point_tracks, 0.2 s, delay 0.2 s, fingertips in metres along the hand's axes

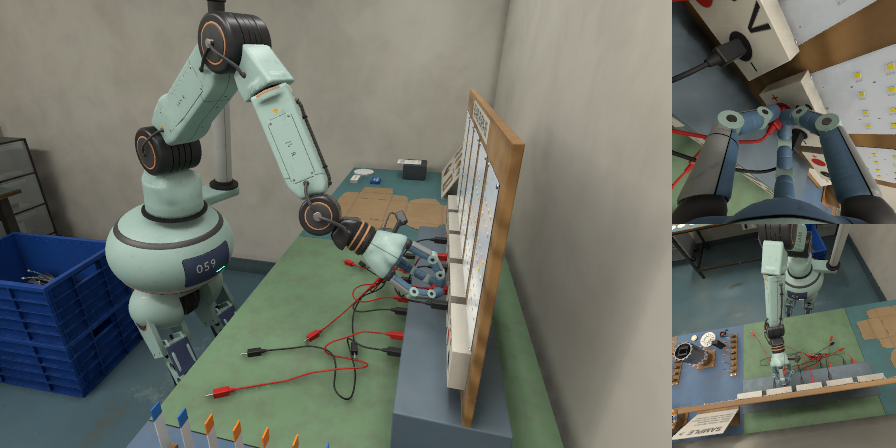R 188 111 696, 86 51 -1, 2 -4 -100, 3, tips 0 -13 146, 3 1 142, -11 7 146. Base. Camera 556, -1 -92 -40
0: (381.1, 249.8, 0.697)
1: (435.5, 282.7, 0.708)
2: (439.2, 284.2, 0.684)
3 thumb: (0.000, -0.013, 0.146)
4 index: (0.003, 0.001, 0.142)
5 middle: (-0.011, 0.007, 0.146)
base: (0.000, 0.000, 0.000)

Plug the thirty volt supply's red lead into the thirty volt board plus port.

0: (381.0, 243.8, 0.704)
1: (433.5, 279.2, 0.717)
2: (438.4, 282.0, 0.672)
3 thumb: (0.000, -0.024, 0.146)
4 index: (0.016, 0.009, 0.145)
5 middle: (-0.020, 0.012, 0.146)
